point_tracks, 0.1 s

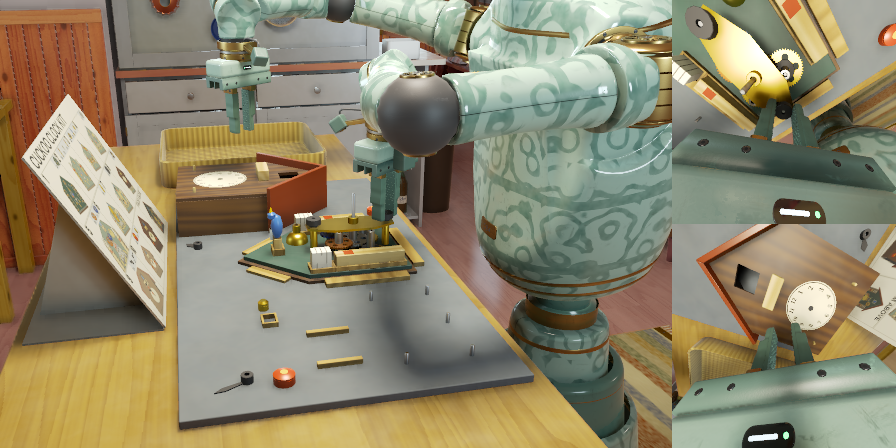R -173 -181 1293, 0 93 36, -69 27 -68, 21. L 78 -22 1137, -1 93 37, 65 -28 71, 23. Base. Camera 475, -1 -93 -36
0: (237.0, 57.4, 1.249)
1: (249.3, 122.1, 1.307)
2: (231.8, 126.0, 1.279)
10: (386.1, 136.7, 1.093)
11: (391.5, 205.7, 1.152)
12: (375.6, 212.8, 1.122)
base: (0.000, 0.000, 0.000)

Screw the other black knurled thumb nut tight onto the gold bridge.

0: (237.2, 57.2, 1.248)
1: (249.5, 121.9, 1.306)
2: (231.9, 125.8, 1.278)
10: (386.4, 137.0, 1.091)
11: (395.0, 208.0, 1.142)
12: (373.6, 211.0, 1.130)
base: (0.000, 0.000, 0.001)
